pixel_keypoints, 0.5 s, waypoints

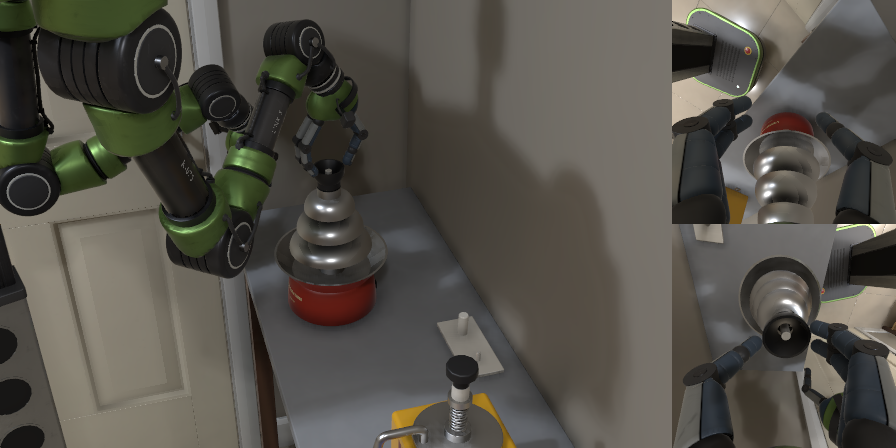R -10 -109 1576, -3 84 54, -90 21 -38, 53, tips 0 -33 144, 12 36 147, -12 38 147. L -161 -65 1722, 1 84 54, 63 -42 65, 71, tips 0 45 145, 12 -43 147, -12 -43 147. Camera 1101, -2 -83 -56

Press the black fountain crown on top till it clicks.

R499319446525409453465427443t500479501i500517500m500515500 L411362500432432501397463499t500500500i500500500m500500500
